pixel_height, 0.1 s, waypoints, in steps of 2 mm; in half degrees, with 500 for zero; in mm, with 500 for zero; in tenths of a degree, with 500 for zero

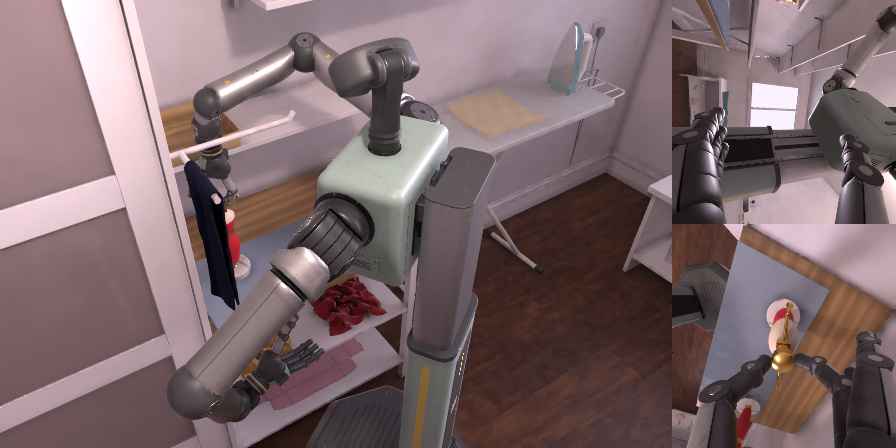R -344 978 1311, 0 100 0, -88 0 48, 24, tips 0 -23 145, 23 86 142, 0 19 146, -23 79 144. L -102 1139 953, 69 -30 66, -28 -95 -15, 126, tips 0 76 145, 23 -74 147, 0 -74 147, -23 -74 147. Base. Camera 2004, -1 63 77, 100 2 0

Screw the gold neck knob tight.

R219197513500481500501t500501500i500502499m500500500r500500500 L303333432500500500500t500500500 B500500500
